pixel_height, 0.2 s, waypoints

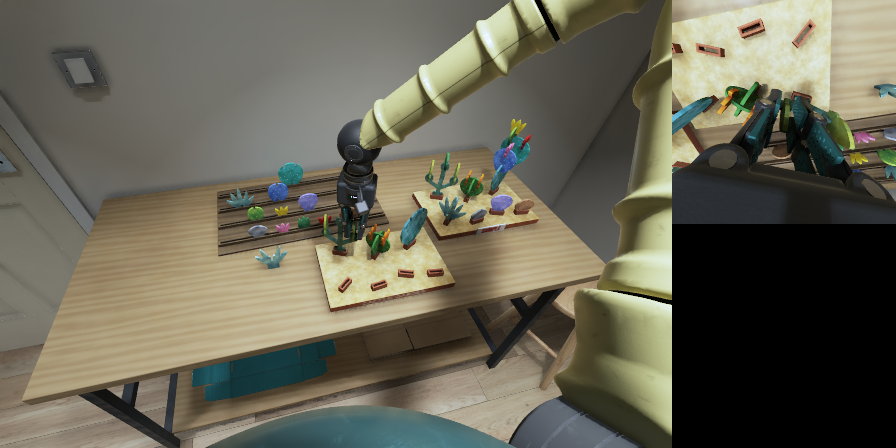R 46 567 552, 0 100 0, -98 0 22, 18. Base. Camera 701, 0 71 70, 100 0 0

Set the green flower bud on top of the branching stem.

R354226134500500500499 B500500500
